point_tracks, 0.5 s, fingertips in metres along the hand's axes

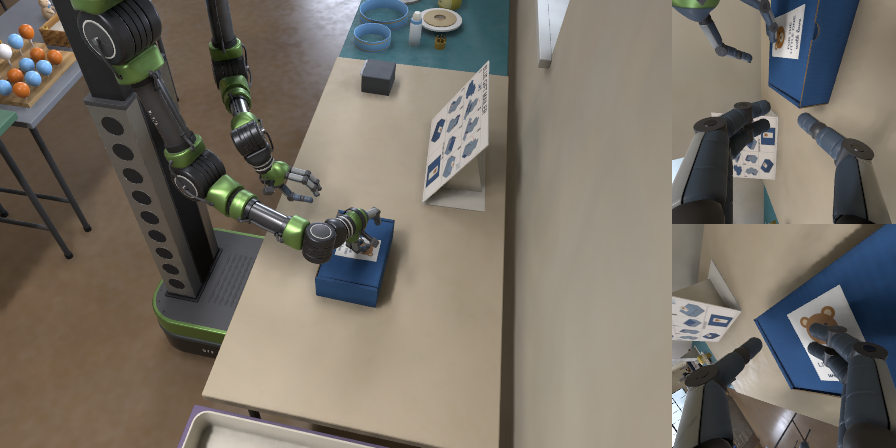R 92 23 1450, 42 17 89, -53 85 9, 51, tips 0 -33 146, 12 36 147, -12 34 147. L -68 -83 1509, 86 47 21, -45 49 74, 30, tips 0 24 145, 12 -23 147, -12 -23 146. Base. Camera 1243, -1 -66 -75
0: (351.5, 223.8, 1.343)
1: (376.3, 220.2, 1.447)
2: (362.2, 242.6, 1.453)
3 thumb: (0.000, -0.033, 0.146)
4 index: (0.012, 0.036, 0.147)
5 middle: (-0.012, 0.034, 0.147)
10: (272.8, 172.1, 1.484)
11: (307.0, 197.9, 1.528)
12: (314.5, 188.4, 1.491)
13 thumb: (0.000, 0.024, 0.145)
14 index: (0.012, -0.023, 0.147)
15 middle: (-0.012, -0.023, 0.146)
base: (0.000, 0.000, 0.000)

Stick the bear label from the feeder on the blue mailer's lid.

0: (351.9, 229.6, 1.361)
1: (376.0, 225.9, 1.464)
2: (362.5, 247.2, 1.471)
3 thumb: (0.000, -0.034, 0.146)
4 index: (0.012, 0.032, 0.147)
5 middle: (-0.012, 0.032, 0.146)
10: (269.3, 165.6, 1.496)
11: (305.1, 189.9, 1.534)
12: (311.4, 179.6, 1.496)
